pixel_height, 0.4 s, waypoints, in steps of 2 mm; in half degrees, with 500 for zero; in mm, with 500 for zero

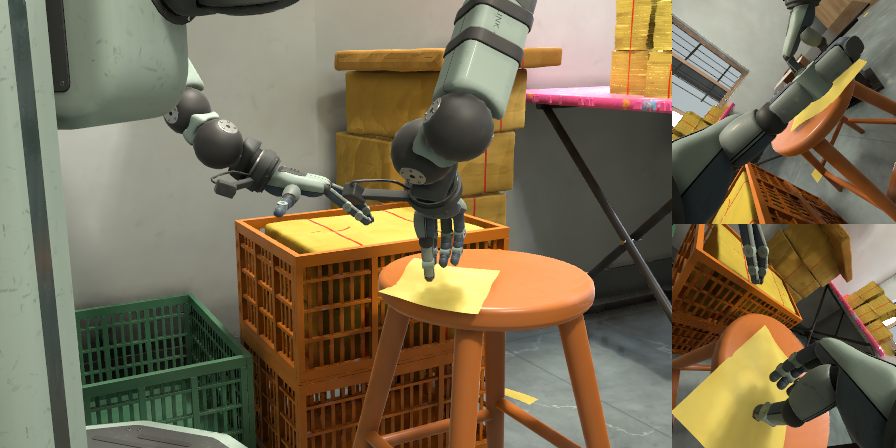R 122 257 921, 6 98 17, 33 -18 93, 27, tips 12 6 105, 18 46 105, 4 46 105, -11 47 102. L -18 251 1042, 34 94 0, -94 34 3, 81, tips 103 -4 29, 19 -101 99, 3 -105 102, -11 -101 98. Camera 748, 0 22 98, 100 2 0

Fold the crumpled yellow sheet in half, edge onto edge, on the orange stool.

R431256251523500492501t500500500i500500500r500500500 L344247240499509498500t500500500i500500500m500500500r500501500
